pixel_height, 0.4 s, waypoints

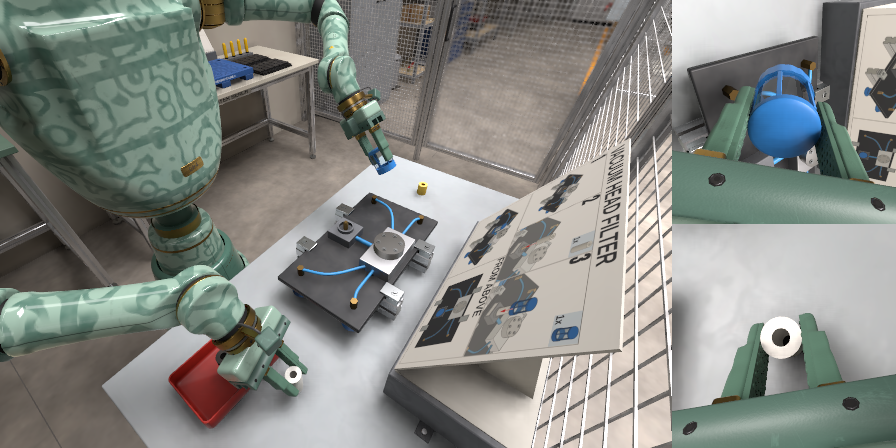R -63 530 195, 56 80 -20, -33 -1 -94, 25. L 111 383 650, 51 77 -39, 42 -62 -67, 46. Camera 568, 1 68 73, 100 -1 0

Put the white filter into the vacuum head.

R314288144500475501488 L379156185500500500488
